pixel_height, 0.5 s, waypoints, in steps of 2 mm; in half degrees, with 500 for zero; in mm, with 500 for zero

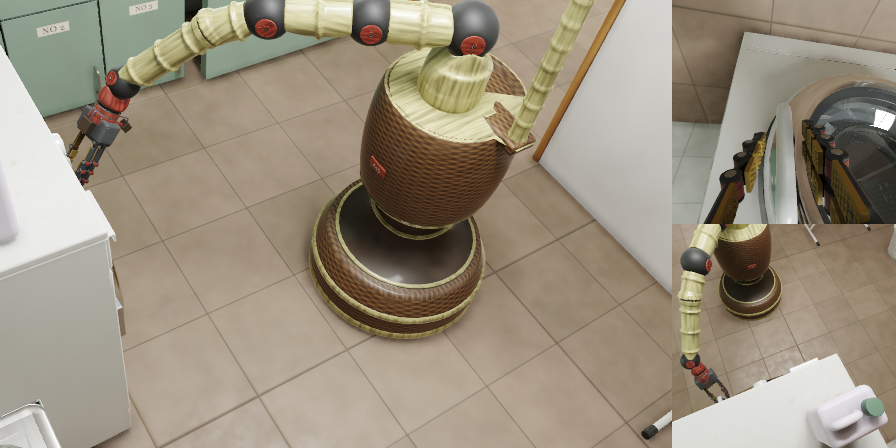R -439 1473 1260, -44 78 -46, 71 -1 -70, 43. Camera 1912, 12 77 62, 99 -16 0

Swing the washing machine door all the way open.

R069175218500500500473
